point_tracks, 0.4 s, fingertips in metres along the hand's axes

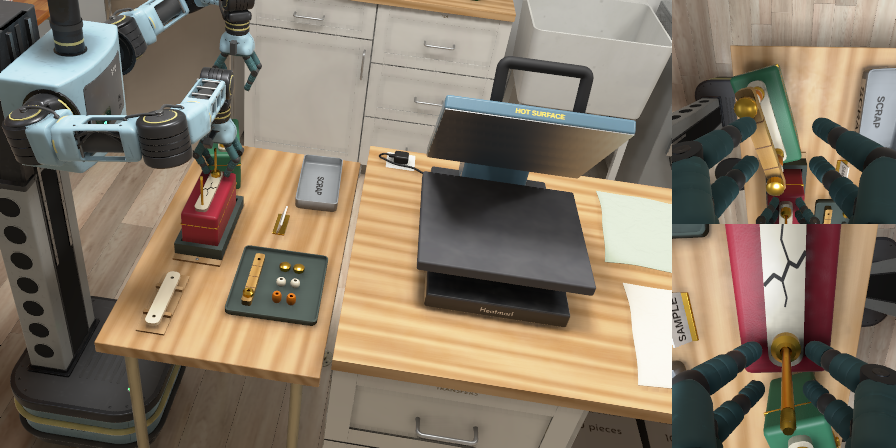R -283 -140 1688, -8 78 62, -99 -15 6, 33, tips 19 -25 131, 19 25 131, -19 24 131, -19 -25 131. L -253 -368 1794, -9 79 61, 99 15 -5, 44, tips 19 30 131, 19 -30 131, -19 -30 131, -19 30 131. Base. Camera 1090, 9 -78 -61
0: (216.7, 121.8, 1.614)
1: (228.5, 166.7, 1.686)
2: (206.9, 163.5, 1.689)
3 thumb: (0.019, -0.025, 0.131)
4 index: (0.019, 0.025, 0.131)
5 middle: (-0.019, 0.024, 0.131)
6 ring: (-0.019, -0.025, 0.131)
10: (236.4, 35.3, 1.720)
11: (248.5, 81.4, 1.792)
12: (224.1, 78.1, 1.795)
13 thumb: (0.019, 0.030, 0.131)
14 index: (0.019, -0.030, 0.131)
15 middle: (-0.019, -0.030, 0.131)
16 ring: (-0.019, 0.030, 0.131)
base: (0.000, 0.000, 0.000)

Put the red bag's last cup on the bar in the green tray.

0: (215.7, 122.4, 1.613)
1: (225.1, 166.9, 1.686)
2: (208.5, 164.4, 1.688)
3 thumb: (0.019, -0.018, 0.131)
4 index: (0.019, 0.018, 0.131)
5 middle: (-0.019, 0.019, 0.131)
6 ring: (-0.019, -0.019, 0.131)
10: (236.4, 35.4, 1.720)
11: (248.6, 81.5, 1.792)
12: (224.2, 78.1, 1.795)
16 ring: (-0.019, 0.031, 0.131)
